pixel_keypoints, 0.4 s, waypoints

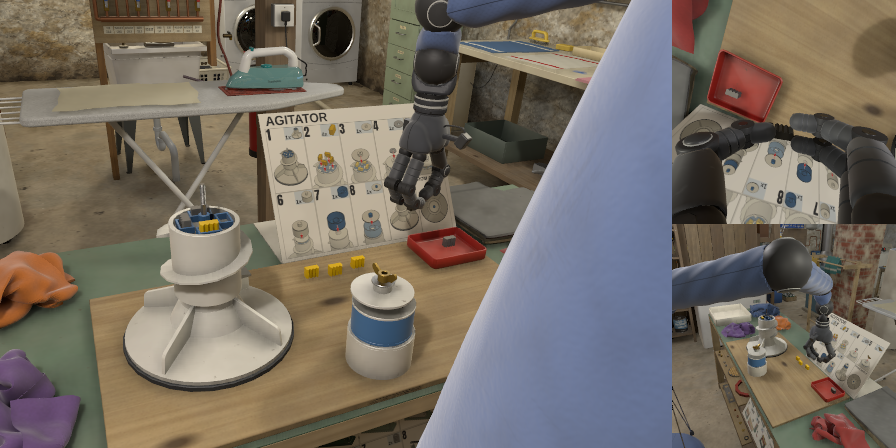R 156 -42 1079, -6 89 44, -69 29 -67, 16, tips 0 -21 159, 15 16 159, -15 20 160. Camera 576, 5 -89 -44

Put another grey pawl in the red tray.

R605420560601500552593503564t500503499i500500500m500496498
